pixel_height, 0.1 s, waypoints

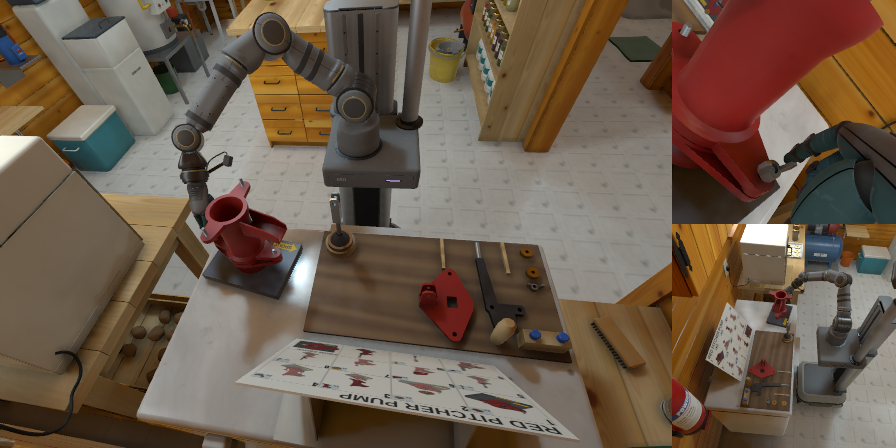R -372 611 516, 1 100 -5, 3 -5 -100, 52, tips 13 -4 105, 15 86 105, 5 36 62. Base. Camera 722, -7 78 63, 100 9 0

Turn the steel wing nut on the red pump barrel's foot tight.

R213216111500501500499t500500500i496498500m500500500 B500500500
